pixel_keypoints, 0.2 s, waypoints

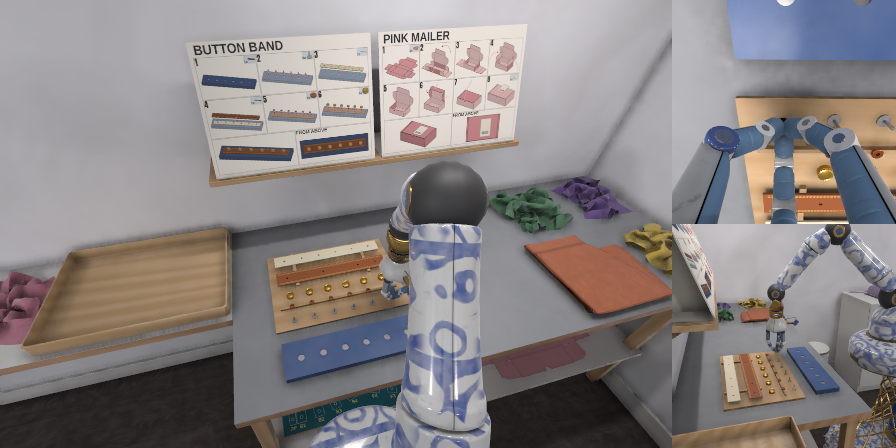R 158 190 879, 1 76 65, -96 -17 21, 0, tips 0 -8 146, 6 4 146, -6 4 146. Base. Head -15 41. Camera 768, 0 -75 -66

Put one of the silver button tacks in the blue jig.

R566562466564611463557609463t500508495i489494493m511494493 B500500500
